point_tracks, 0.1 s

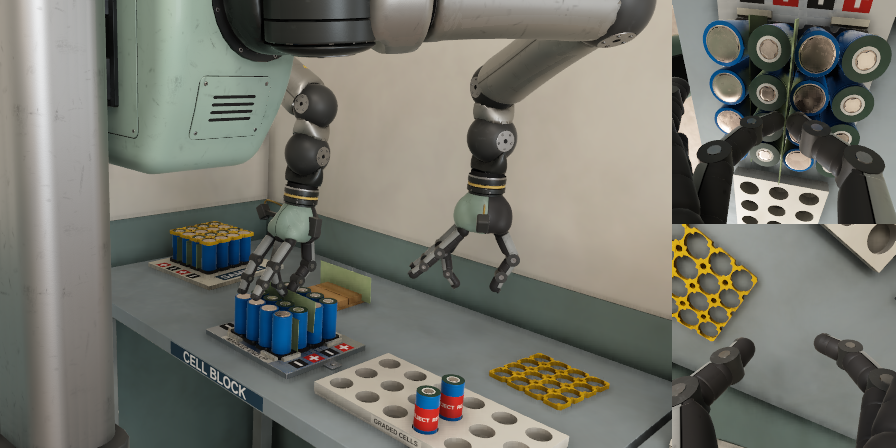R 228 92 1142, -6 97 25, -99 -9 12, 47, tips 0 -33 145, 23 101 131, 0 32 147, -23 100 132. L -84 109 1210, -16 98 15, 70 0 71, 0, tips 0 11 145, 23 -78 145, 0 -7 147, -23 -86 142. Base. Camera 511, 5 -97 -25
0: (482.7, 207.9, 1.113)
1: (495.2, 281.4, 1.138)
2: (453.9, 277.2, 1.146)
3: (0.000, -0.033, 0.145)
4: (0.023, 0.101, 0.131)
5: (0.000, 0.032, 0.147)
6: (-0.023, 0.100, 0.132)
10: (296.5, 218.0, 1.192)
11: (290.6, 285.3, 1.217)
12: (281.8, 286.1, 1.203)
13: (0.000, 0.011, 0.145)
14: (0.023, -0.078, 0.145)
15: (0.000, -0.007, 0.147)
16: (-0.023, -0.086, 0.142)
base: (0.000, 0.000, 0.000)

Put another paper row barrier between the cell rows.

0: (482.7, 207.9, 1.113)
1: (495.3, 281.4, 1.138)
2: (454.0, 277.3, 1.146)
4: (0.023, 0.103, 0.129)
5: (0.000, 0.032, 0.146)
6: (-0.023, 0.103, 0.128)
10: (296.5, 218.0, 1.192)
11: (294.0, 285.0, 1.223)
12: (278.4, 286.4, 1.197)
13: (0.000, 0.019, 0.145)
14: (0.023, -0.091, 0.138)
15: (0.000, -0.019, 0.146)
16: (-0.023, -0.095, 0.136)
